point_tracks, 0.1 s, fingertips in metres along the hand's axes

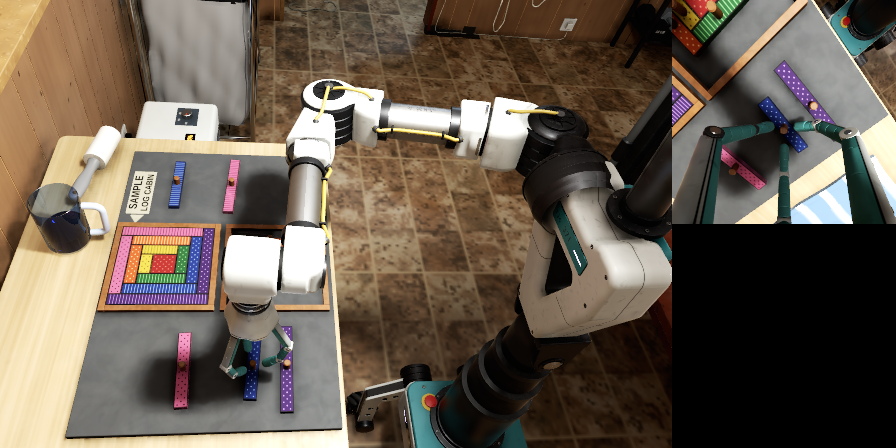R -149 240 952, -11 63 77, 39 74 -55, 34, tips 0 -24 199, 20 12 199, -20 12 200. Base. Camera 953, 11 -63 -77
0: (250.8, 325.5, 0.860)
1: (246.8, 345.1, 0.967)
2: (256.0, 372.0, 0.937)
3 thumb: (0.000, -0.024, 0.199)
4 index: (0.020, 0.012, 0.199)
5 middle: (-0.020, 0.012, 0.200)
base: (0.000, 0.000, 0.000)

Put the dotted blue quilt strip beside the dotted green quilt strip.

0: (251.1, 326.5, 0.863)
1: (247.2, 346.3, 0.969)
2: (256.1, 372.3, 0.940)
3 thumb: (0.000, -0.022, 0.199)
4 index: (0.018, 0.011, 0.199)
5 middle: (-0.018, 0.010, 0.199)
